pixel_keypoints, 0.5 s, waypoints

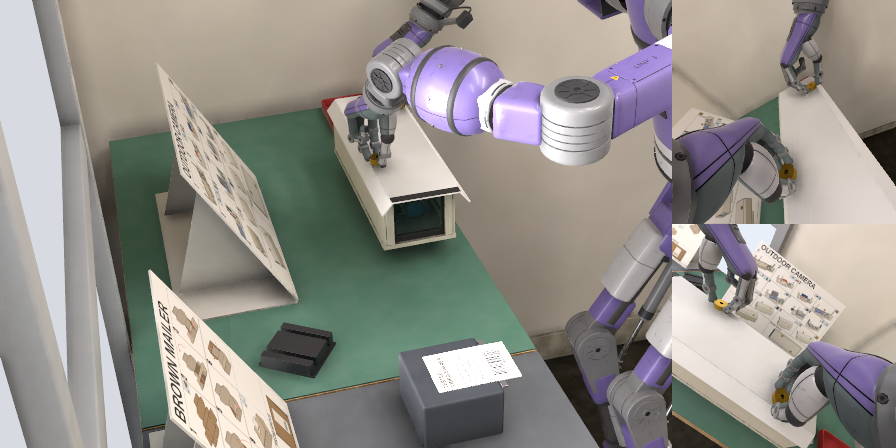R 113 -225 1918, 7 84 53, -96 19 -18, 19, tips 16 29 124, 24 63 126, 6 63 125, -10 40 64. L 67 -113 1745, 7 85 53, 47 44 -77, 17, tips 14 -30 124, 24 -63 126, 6 -62 125, -10 -41 61. Base. Camera 959, -6 -85 -53

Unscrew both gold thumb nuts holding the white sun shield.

R559219500563308503558317497t500513496i498489496m500493498r500500495 L536296500546396507533396493t502487496i498509497m500506498r500499496 B500500500
